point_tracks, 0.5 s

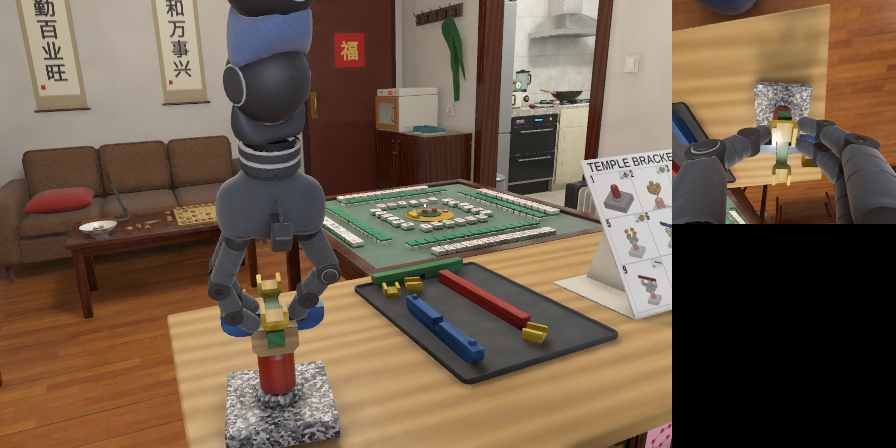R -72 96 586, -4 86 51, -98 5 -17, 33, tips 0 -28 176, 15 27 178, -15 27 178. Base. Camera 430, -4 -96 -27
0: (270.7, 216.5, 0.525)
1: (295.7, 303.8, 0.591)
2: (250.3, 307.5, 0.582)
3: (0.000, -0.028, 0.176)
4: (0.015, 0.027, 0.178)
5: (-0.015, 0.027, 0.178)
base: (0.000, 0.000, 0.000)

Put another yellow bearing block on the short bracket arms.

0: (287.0, 173.8, 0.521)
1: (311.5, 265.9, 0.589)
2: (260.8, 269.6, 0.577)
3: (0.000, -0.031, 0.176)
4: (0.015, 0.030, 0.178)
5: (-0.015, 0.030, 0.178)
